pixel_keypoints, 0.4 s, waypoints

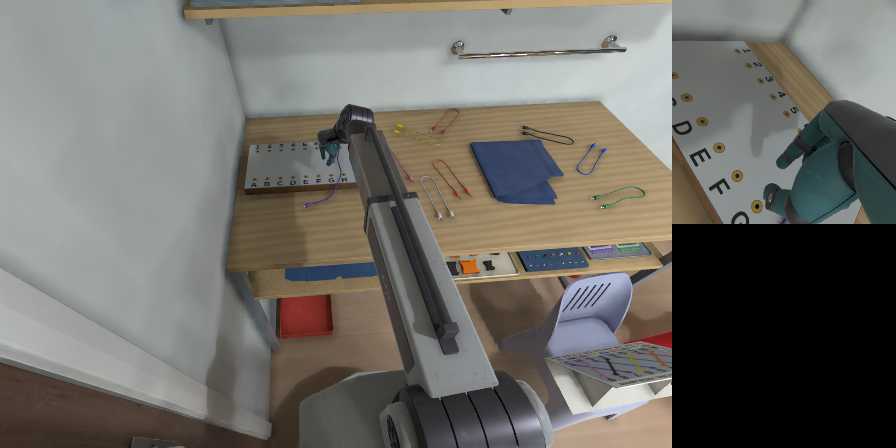R -31 -206 1006, -8 64 76, -49 -69 53, 4, tips 15 31 122, 15 65 123, 6 36 87, -9 32 78, -18 32 71. Base. Head -5 53. Camera 1606, 0 -60 -80

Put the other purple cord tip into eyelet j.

R509374496492427469488417475t500500500i500500500m500500499r500500500l501500500 B500500500
